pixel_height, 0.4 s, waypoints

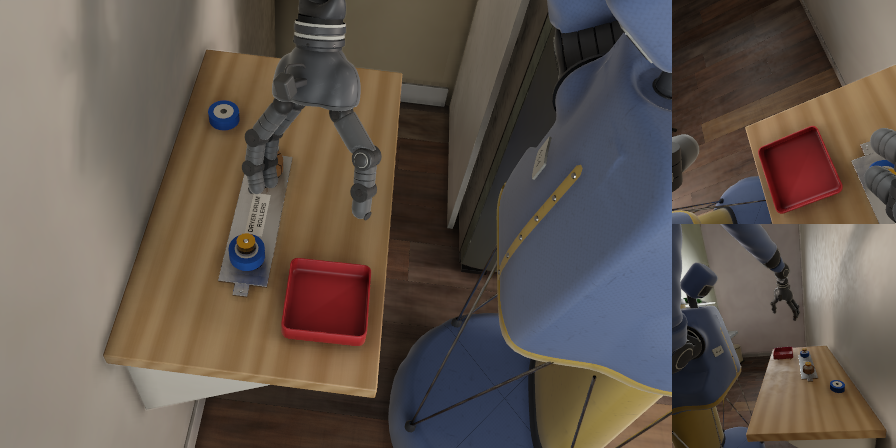R 8 684 546, -2 85 -53, -84 27 47, 125, tips 0 -74 176, 15 73 178, -15 73 178. Base. Camera 968, 5 81 58, 100 -6 0

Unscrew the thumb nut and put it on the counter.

R296155261520548502501t500500500i500500500m500500500
